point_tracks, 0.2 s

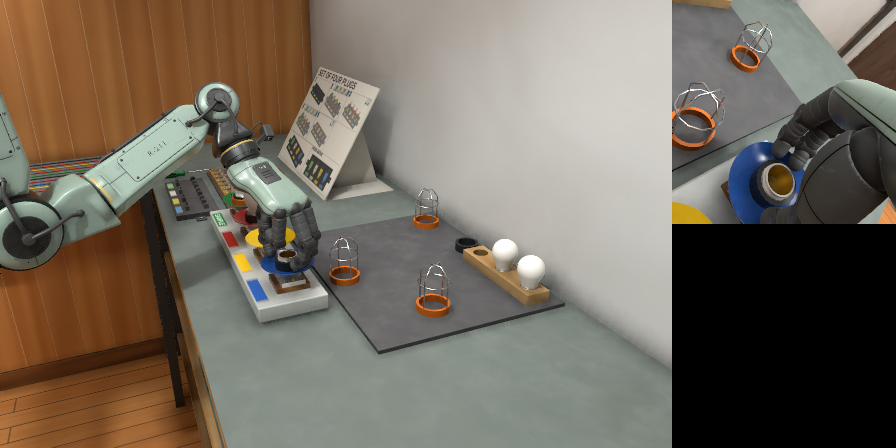R -83 48 965, 3 92 39, 75 24 -61, 47, tips 15 23 148, 32 90 150, 8 88 150, -13 51 70. Base. Camera 512, -3 -92 -39
0: (280.7, 183.9, 0.917)
1: (271.7, 246.4, 0.985)
2: (299.9, 257.1, 0.944)
3: (0.015, 0.023, 0.148)
4: (0.032, 0.090, 0.150)
5: (0.008, 0.088, 0.150)
6: (-0.013, 0.051, 0.070)
base: (0.000, 0.000, 0.000)

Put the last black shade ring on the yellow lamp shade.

0: (280.6, 183.6, 0.916)
1: (271.1, 245.8, 0.985)
2: (300.5, 257.1, 0.942)
3: (0.019, 0.021, 0.149)
4: (0.031, 0.091, 0.150)
5: (0.009, 0.091, 0.150)
6: (-0.013, 0.049, 0.077)
